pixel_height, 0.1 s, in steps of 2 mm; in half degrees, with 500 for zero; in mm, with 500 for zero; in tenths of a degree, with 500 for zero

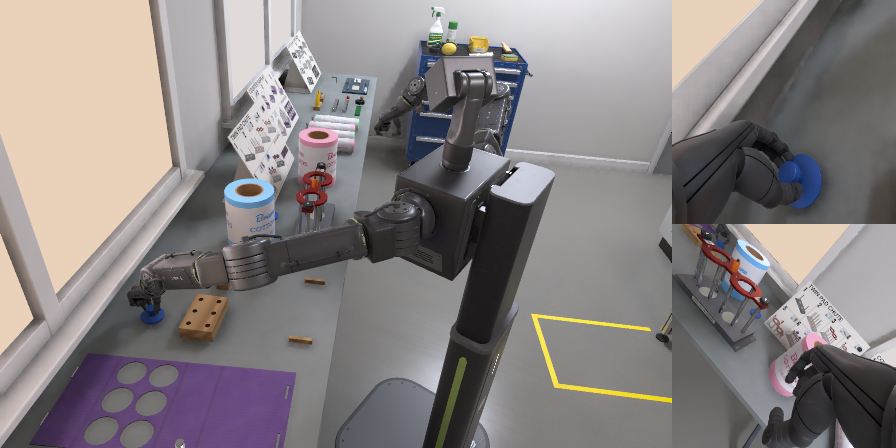R 223 689 1656, 0 100 0, -100 0 -6, 20, tips 14 16 91, 14 61 91, 5 36 62, -9 33 56, -18 33 50. L -434 901 943, 0 100 0, 80 0 -60, 23, tips 12 -22 105, 20 -58 105, 6 -57 106, -8 -34 56, -18 -33 50. Base. Camera 1735, 3 55 84, 100 -5 0

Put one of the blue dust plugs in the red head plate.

R386136523500500500501t500499500i500500500m500500499r500501499l500500500 L150307417500500500496t501493498i499503499m499503499r500500499l500500500 B500500500
